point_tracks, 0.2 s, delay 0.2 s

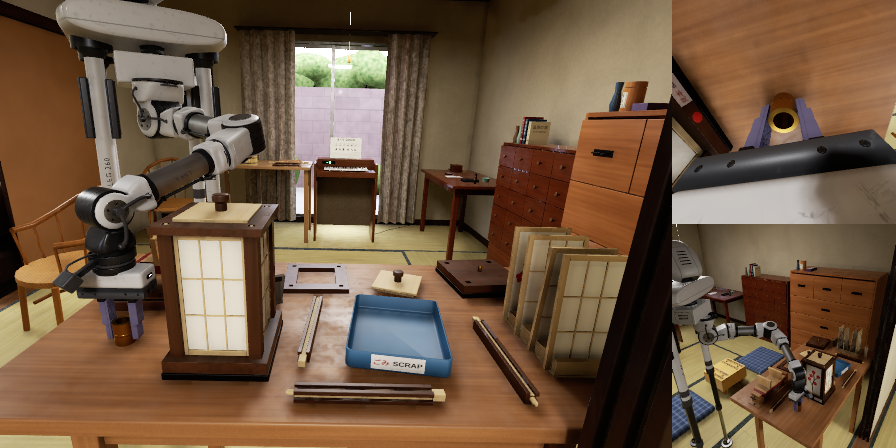R -376 189 635, -2 96 28, -100 -2 -1, 33. Base. Camera 386, 3 -96 -27
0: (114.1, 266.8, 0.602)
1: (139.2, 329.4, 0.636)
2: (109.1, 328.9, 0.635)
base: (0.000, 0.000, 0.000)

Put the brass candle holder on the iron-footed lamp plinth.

0: (111.6, 251.4, 0.595)
1: (127.7, 315.4, 0.628)
2: (116.3, 315.2, 0.628)
